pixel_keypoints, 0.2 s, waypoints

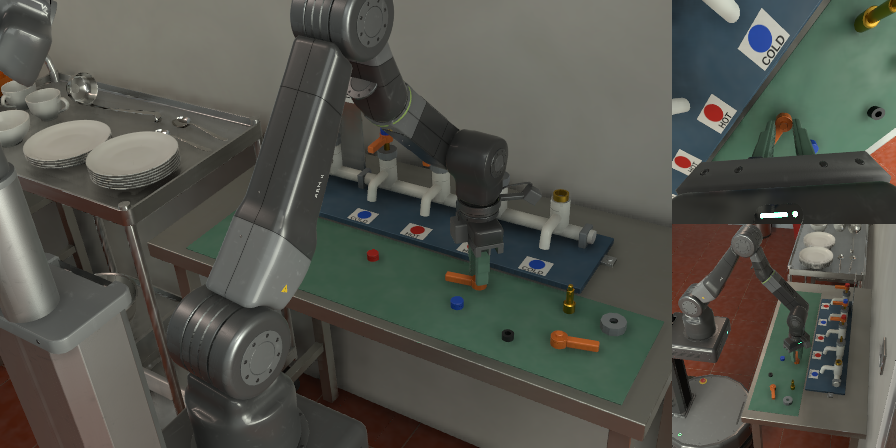R 244 82 1408, 9 83 55, 17 53 -83, 24. Base. Camera 894, -9 -83 -55

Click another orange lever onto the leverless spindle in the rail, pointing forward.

R641482501639565494643575508 B500500500
